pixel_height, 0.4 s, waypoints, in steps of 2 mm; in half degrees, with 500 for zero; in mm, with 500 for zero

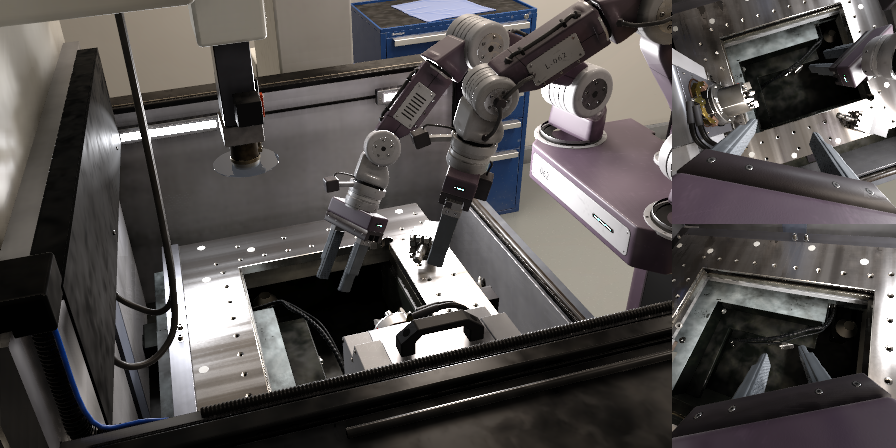R -47 759 1049, -38 86 -35, -67 0 74, 50. L 135 611 930, -24 97 2, 27 4 96, 90. Camera 1728, -3 52 85, 100 6 0

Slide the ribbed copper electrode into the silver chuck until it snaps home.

R334325429500500500500 L439288510
